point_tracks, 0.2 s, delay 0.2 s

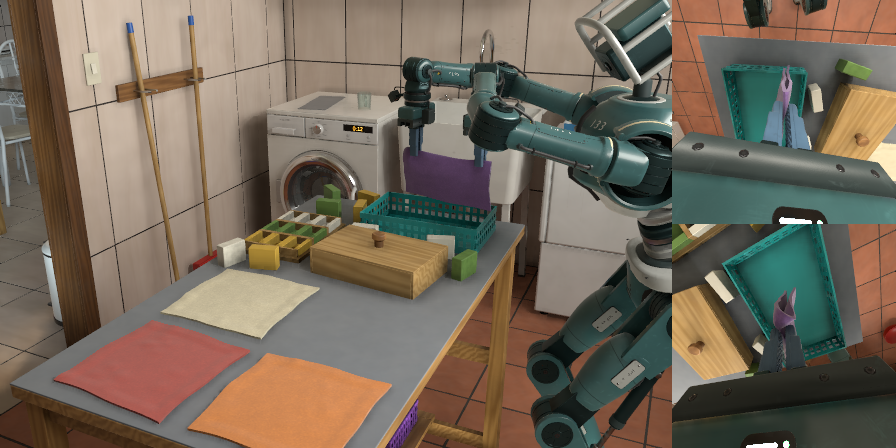R 208 -192 1809, 1 93 36, 61 -29 74, 7. L 356 -155 1708, 2 93 36, -60 30 -74, 6. Base. Camera 693, -1 -94 -35
0: (415.9, 104.0, 1.766)
1: (412.0, 150.8, 1.799)
2: (417.3, 148.6, 1.819)
10: (481.9, 112.0, 1.666)
11: (476.9, 161.4, 1.698)
12: (481.7, 158.9, 1.718)
base: (0.000, 0.000, 0.000)

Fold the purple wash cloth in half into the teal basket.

0: (409.5, 102.8, 1.799)
1: (406.0, 148.8, 1.831)
2: (410.9, 146.6, 1.852)
10: (476.3, 110.0, 1.710)
11: (471.5, 158.3, 1.742)
12: (475.8, 155.7, 1.763)
